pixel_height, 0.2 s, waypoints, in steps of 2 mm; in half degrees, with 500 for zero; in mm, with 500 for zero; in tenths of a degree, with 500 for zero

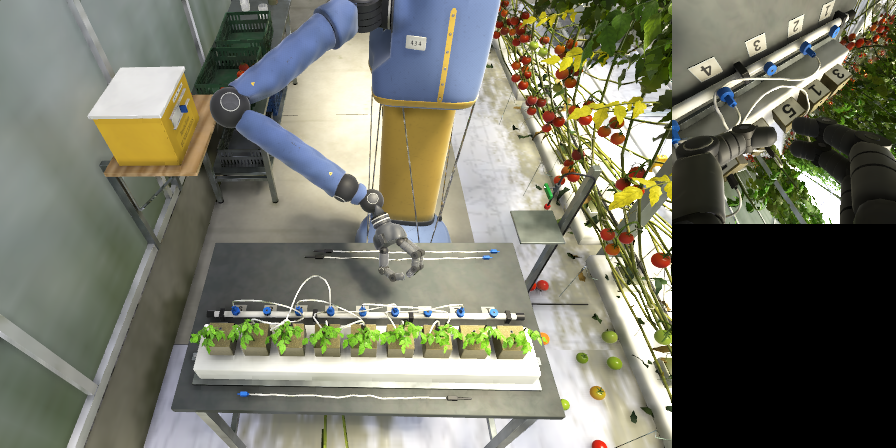R 179 1099 702, 39 48 -79, 74 -67 -3, 16, tips 0 -20 158, 15 18 160, -15 18 160. Base. Camera 2056, -3 77 64, 100 4 0

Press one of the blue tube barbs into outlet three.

R415272476518504494499t500500500i500500500m500500500 B500500500
